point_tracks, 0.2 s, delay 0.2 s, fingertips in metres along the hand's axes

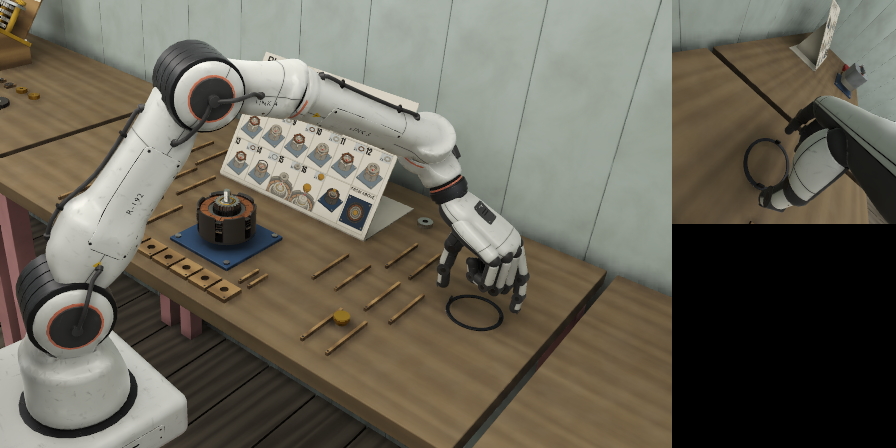R 255 119 1305, -7 86 51, 88 30 -38, 77, tips 21 -1 177, 22 134 178, 9 61 105, -14 57 94, -30 56 84. Base. Camera 802, 7 -86 -51
0: (490.9, 232.4, 1.244)
1: (452.9, 280.7, 1.323)
2: (504.8, 299.0, 1.286)
3 thumb: (0.021, -0.001, 0.177)
4 index: (0.022, 0.134, 0.178)
5 middle: (0.009, 0.061, 0.105)
6 ring: (-0.014, 0.057, 0.094)
7 little: (-0.030, 0.056, 0.084)
base: (0.000, 0.000, 0.000)

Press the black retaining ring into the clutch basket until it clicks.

0: (488.5, 241.9, 1.257)
1: (451.1, 289.2, 1.336)
2: (502.3, 307.5, 1.300)
5 middle: (0.009, 0.061, 0.104)
7 little: (-0.031, 0.056, 0.084)
